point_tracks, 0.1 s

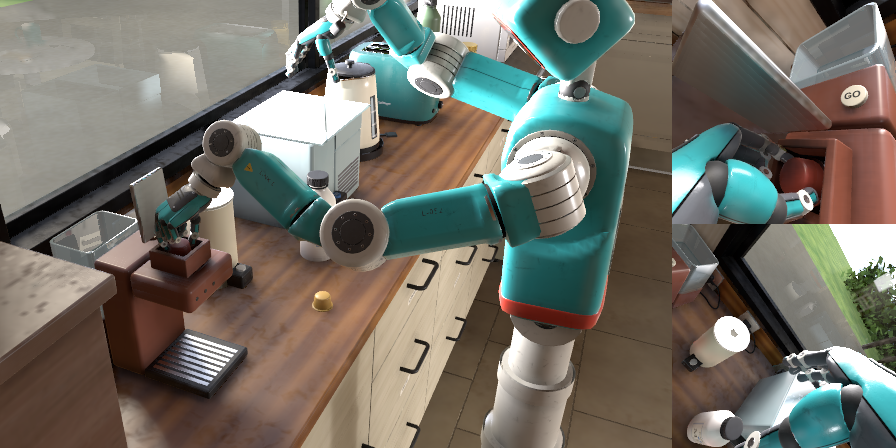R -36 -230 1011, -1 87 49, -92 -21 34, 63, tips 10 -8 81, 14 69 82, 3 70 83, -8 70 80, -19 69 68. L -217 26 900, -6 83 56, 90 -19 38, 14, tips 10 -13 82, 10 -45 83, 4 -29 42, -7 -26 39, -14 -27 35. Camera 1545, 2 -87 -49
0: (311.4, -7.4, 0.952)
1: (336.5, 77.4, 0.997)
2: (287.6, 70.4, 1.025)
3: (0.010, -0.008, 0.081)
4: (0.014, 0.069, 0.082)
5: (0.003, 0.070, 0.083)
6: (-0.008, 0.070, 0.080)
7: (-0.019, 0.069, 0.068)
10: (169.7, 165.2, 0.833)
11: (189.2, 239.6, 0.906)
12: (164.2, 244.6, 0.893)
13: (0.010, -0.013, 0.082)
14: (0.010, -0.045, 0.083)
15: (0.004, -0.029, 0.042)
16: (-0.007, -0.026, 0.039)
17: (-0.014, -0.027, 0.035)

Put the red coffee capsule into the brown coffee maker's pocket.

0: (311.5, -7.4, 0.952)
1: (336.5, 77.5, 0.997)
2: (287.5, 70.4, 1.025)
10: (170.6, 169.6, 0.836)
11: (184.7, 244.4, 0.906)
12: (170.2, 247.4, 0.899)
13: (0.011, -0.027, 0.079)
14: (0.011, -0.032, 0.079)
